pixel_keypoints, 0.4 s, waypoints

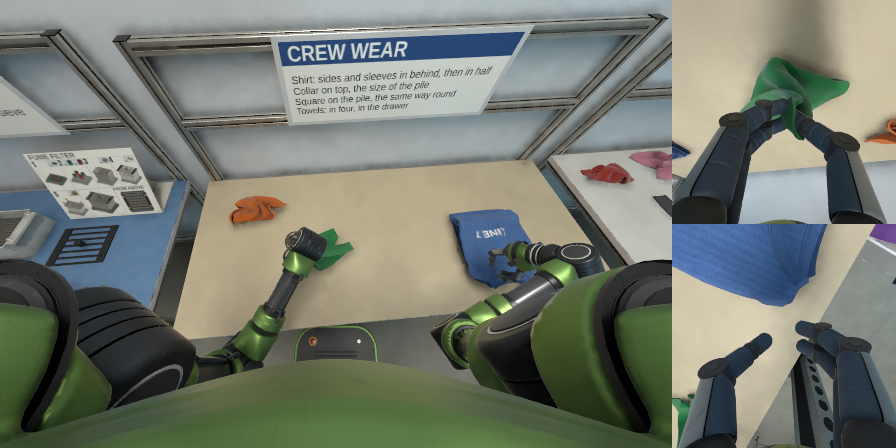R 552 152 766, 0 49 87, 53 74 -42, 26, tips 0 -22 146, 12 21 147, -12 21 146. L -95 100 824, 18 32 93, -89 -35 29, 0, tips 0 10 144, 12 -3 146, -12 -2 145. Base. Head 0 60. Camera 1728, 0 -50 -87

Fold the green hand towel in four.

R679549531651562524659574530t500500500i500500500m500500500 L463528501471537501476540501t500469480i500524485m500524485 B500500500
